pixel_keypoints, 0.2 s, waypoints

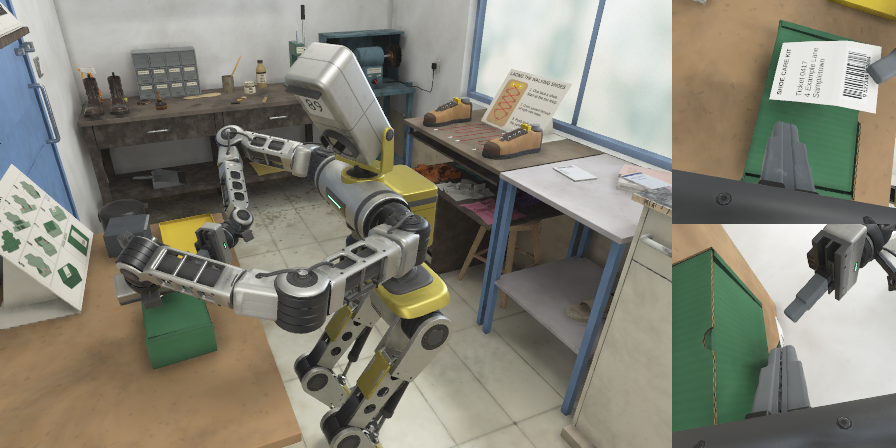R -337 107 1077, -40 53 -75, -15 -84 -52, 0. L -379 158 972, -22 47 85, 91 -22 36, 0. Base. Camera 1563, -1 -88 -48

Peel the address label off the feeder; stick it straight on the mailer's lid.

R385529499355577497354569500 L311577504324607505311613503
